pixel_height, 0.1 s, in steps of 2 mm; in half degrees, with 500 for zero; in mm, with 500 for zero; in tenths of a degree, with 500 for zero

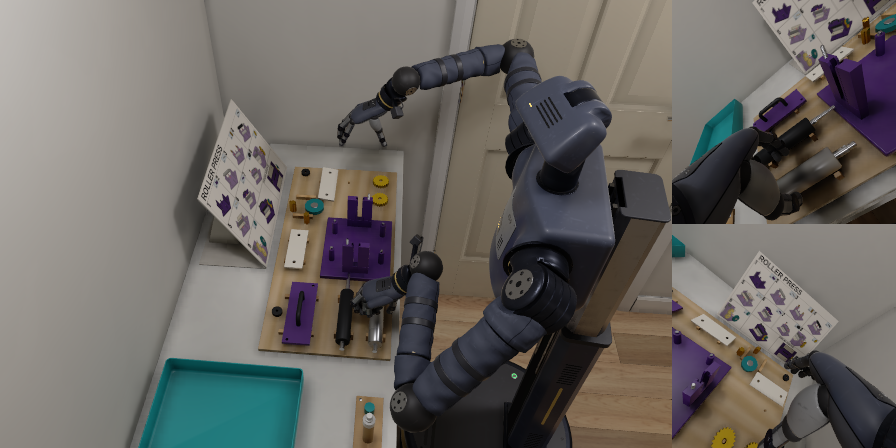R 70 1104 1335, 0 100 0, -100 0 9, 96, tips 15 -12 123, 21 106 124, 4 106 125, -13 107 122, -28 104 102. L 94 1268 888, 0 100 0, 100 0 -8, 53, tips 15 -13 125, 23 -81 125, 6 -81 125, -10 -40 66, -22 -39 59. Base. Camera 2147, 0 73 68, 100 0 0

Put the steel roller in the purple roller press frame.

R362141521t500500500 L375313430500500500501t500500500i500500500m500500500r500500500l500500500 B500500500
